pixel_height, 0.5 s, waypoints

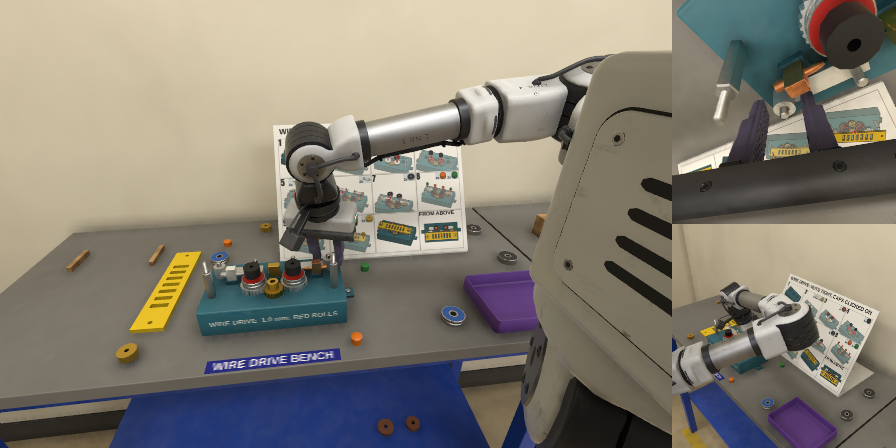R -19 337 501, 8 95 29, -98 2 22, 31. Base. Camera 412, -1 47 88, 100 1 0

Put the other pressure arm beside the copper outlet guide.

R327249090499499500495 B500500500
